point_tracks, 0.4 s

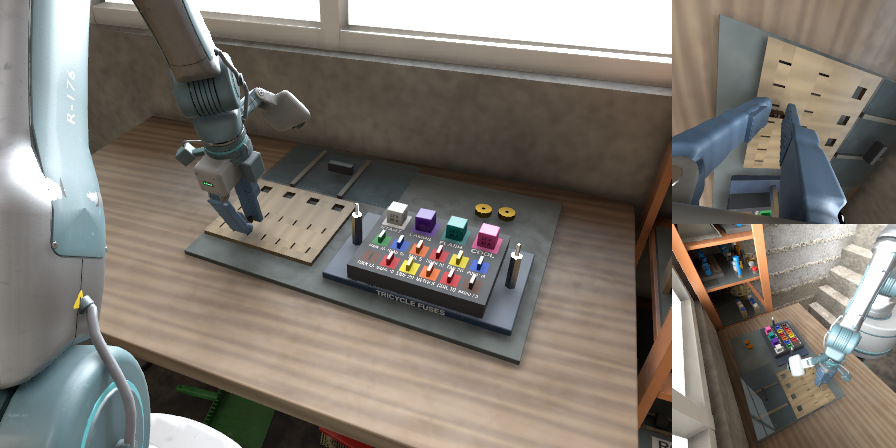R -141 -14 878, 12 68 72, 44 -69 57, 17. Base. Camera 559, -4 -80 -60
0: (231.1, 159.2, 0.791)
1: (244.0, 222.5, 0.868)
2: (256.0, 207.2, 0.889)
base: (0.000, 0.000, 0.000)

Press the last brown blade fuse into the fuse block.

0: (274.6, 145.7, 0.729)
1: (288.1, 211.0, 0.811)
2: (294.4, 202.1, 0.822)
